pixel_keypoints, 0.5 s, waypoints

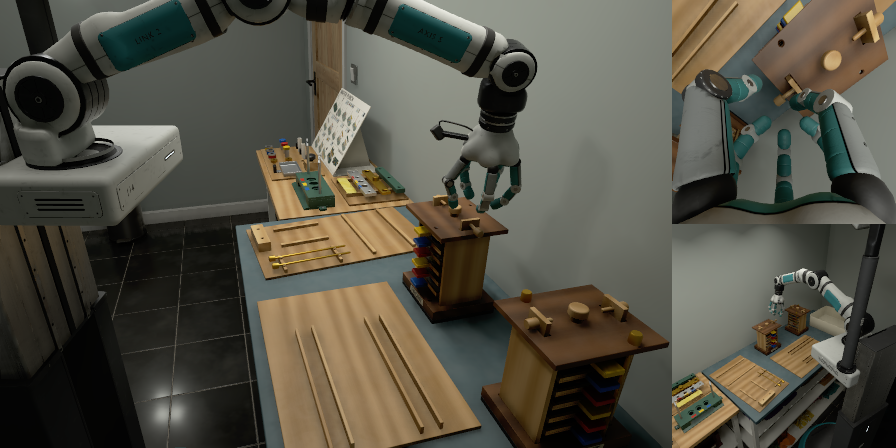R 274 -49 902, -1 81 59, 98 -11 17, 56, tips 0 -51 147, 23 -7 147, 17 23 146, -17 23 146, -23 -7 147. Base. Camera 647, -1 -90 -44

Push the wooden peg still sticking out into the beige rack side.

R645380541631481495644458547t500500500i500500500m500500500r500500500l500500500 B500500500
